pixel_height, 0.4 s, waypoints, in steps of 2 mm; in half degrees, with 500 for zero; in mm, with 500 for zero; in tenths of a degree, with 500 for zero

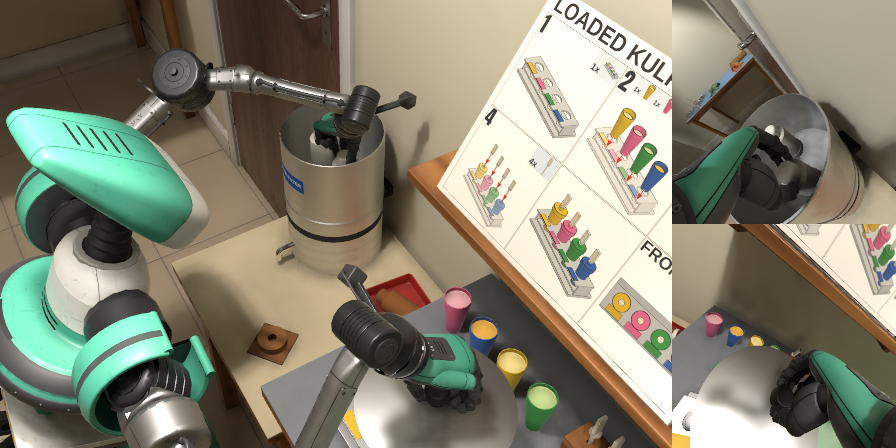R 114 863 518, 0 100 0, 95 0 32, 25, tips 15 26 124, 21 66 125, 4 66 125, -12 61 122, -28 63 109. L -3 991 1125, -1 100 0, 40 1 -92, 26, tips 15 -24 125, 24 -66 126, 6 -66 126, -10 -41 66, -21 -39 60. Base. Camera 1887, -1 73 69, 100 2 0

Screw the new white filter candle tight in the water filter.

R435387513500500500485t501525492i499487496m500489495l500500500 L343155447499586500481t503465486i498515494m499514493r500500496l501499496 B500500500
